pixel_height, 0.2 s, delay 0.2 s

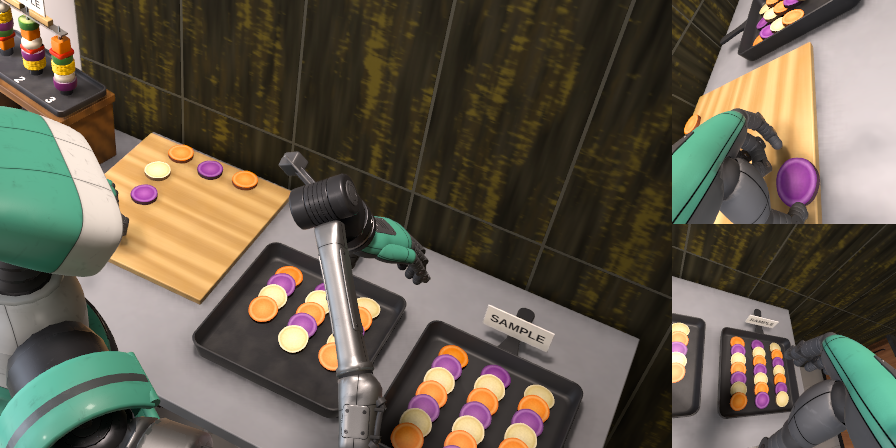R 139 882 830, 0 100 0, 85 0 53, 96, tips 15 -12 123, 21 106 124, 4 106 125, -13 107 122, -28 104 102. L -325 1234 1232, 0 100 0, -100 0 3, 41, tips 15 -8 118, 15 -85 118, 6 -43 74, -10 -40 66, -22 -39 59. Base. Camera 1278, 7 68 73, 99 -10 0

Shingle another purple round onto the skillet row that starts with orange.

R369278396 L098239023500500500495t501495492i500505492m500500500r500499499l500500500 B500500500
